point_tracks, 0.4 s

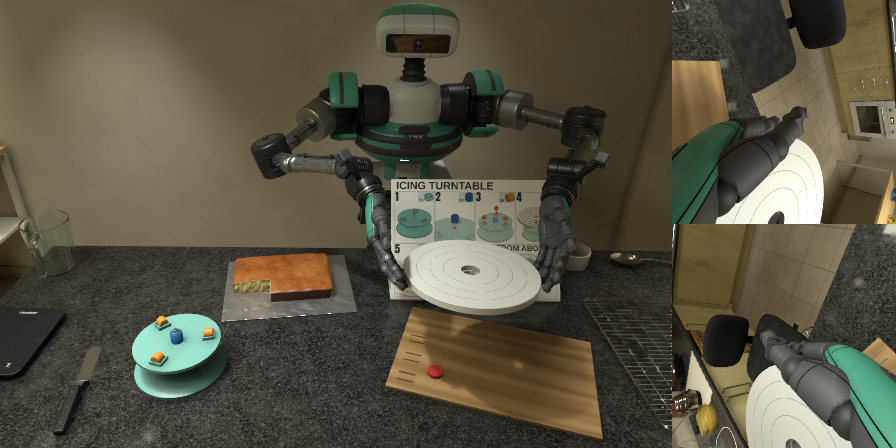R 151 31 935, 83 29 -47, -41 90 -17, 26, tips 69 87 87, 31 123 115, 5 134 119, -20 126 113, -45 107 98. L 348 33 936, -86 27 -43, -38 -90 20, 28, tips 68 -87 86, 31 -126 114, 6 -134 119, -20 -126 114, -45 -106 98. Base. Camera 787, 0 -88 -48
0: (361.5, 221.1, 0.991)
1: (423.4, 228.9, 0.939)
2: (413.7, 251.9, 0.931)
3: (0.069, 0.087, 0.087)
4: (0.031, 0.123, 0.115)
5: (0.005, 0.134, 0.119)
6: (-0.020, 0.126, 0.113)
7: (-0.045, 0.107, 0.098)
10: (571.2, 223.5, 0.988)
11: (521.3, 229.5, 0.941)
12: (533.3, 253.5, 0.931)
13: (0.068, -0.087, 0.086)
14: (0.031, -0.126, 0.114)
15: (0.006, -0.134, 0.119)
16: (-0.020, -0.126, 0.114)
17: (-0.045, -0.106, 0.098)
base: (0.000, 0.000, 0.000)

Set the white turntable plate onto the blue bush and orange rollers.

0: (362.4, 220.9, 0.991)
1: (424.3, 228.6, 0.939)
2: (414.6, 251.8, 0.931)
3: (0.068, 0.087, 0.087)
4: (0.031, 0.126, 0.112)
6: (-0.020, 0.125, 0.114)
7: (-0.043, 0.105, 0.099)
10: (571.5, 223.5, 0.988)
11: (521.6, 229.3, 0.941)
12: (533.6, 253.3, 0.931)
14: (0.032, -0.128, 0.110)
15: (0.006, -0.135, 0.119)
16: (-0.019, -0.122, 0.115)
base: (0.000, -0.009, 0.000)
